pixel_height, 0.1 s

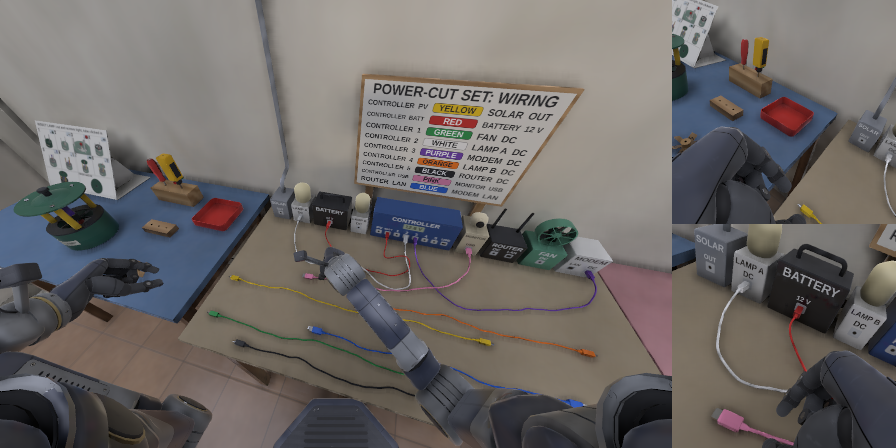R -41 606 383, -34 94 7, 20 0 98, 12, tips 15 28 124, 15 66 126, 6 44 75, -10 40 66, -22 39 59. L -382 411 247, 56 70 45, 62 0 -78, 12, tips 15 -28 125, 15 -66 125, 6 -44 75, -10 -40 66, -22 -39 59. Base. Head 0 46. Camera 673, 0 72 70, 100 0 0

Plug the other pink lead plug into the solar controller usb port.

R319270061500500500501t500500500i500500500m500500500r500500500l500500499 L152275261500500500499t500500500i500500500m500500500r500500499l500500500 B500500500
